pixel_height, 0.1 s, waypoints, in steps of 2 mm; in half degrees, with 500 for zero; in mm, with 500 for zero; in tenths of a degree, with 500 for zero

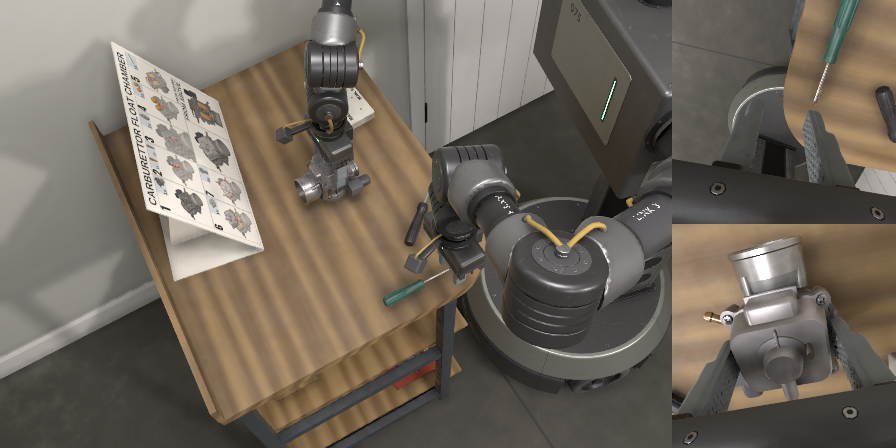R -148 1119 769, -10 99 -2, -49 -3 87, 72. L 71 1067 508, 0 100 -1, -46 1 89, 33. Base. Camera 1989, -10 86 49, 99 12 0

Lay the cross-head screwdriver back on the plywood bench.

R327167434501500496490 L451266462500500500500
